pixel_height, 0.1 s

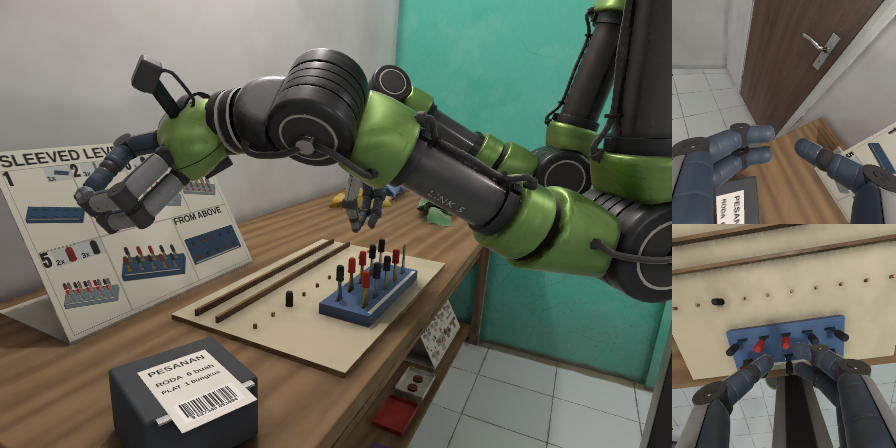R 55 215 804, 1 100 0, 51 -1 86, 21, tips 0 -20 146, 12 18 147, -12 18 146. L -229 101 422, -84 51 -20, -39 -32 86, 20, tips 0 19 130, 12 -18 131, -12 -18 130. Base. Camera 364, 1 27 96, 100 -4 0

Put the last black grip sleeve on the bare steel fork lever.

R321232134500506501499t500500500i500501500m500500500 L085198262500500500501t500500500i500500500m500500500 B500500500
